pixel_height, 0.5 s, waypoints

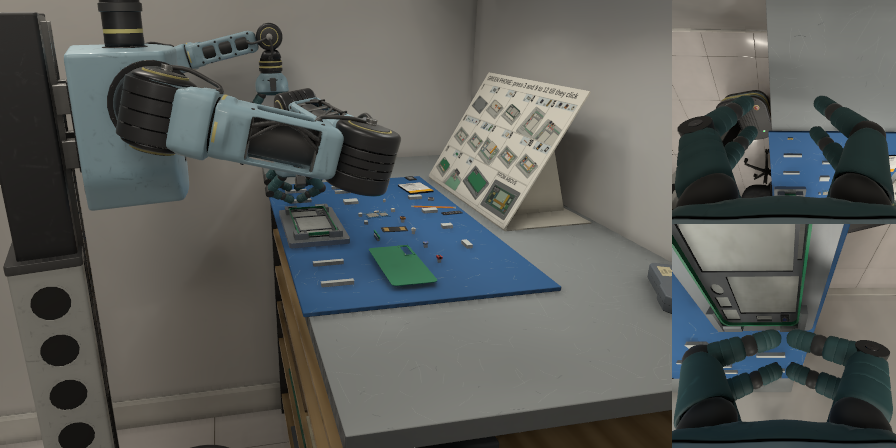R -92 357 1168, -8 91 41, -98 0 -19, 4, tips 19 -10 109, 19 10 109, -19 9 109, -19 -9 109. L -166 263 1529, 1 100 -1, 98 0 19, 58, tips 19 37 131, 19 -38 131, -19 -38 131, -19 37 131. Base. Camera 401, 0 33 94, 100 1 0

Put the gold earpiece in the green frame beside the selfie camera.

R293192057500500500501t500500500i500501500m500500500r500500500 L273124137501499501502t500502501i500498500m500498500r500502500 B500500500
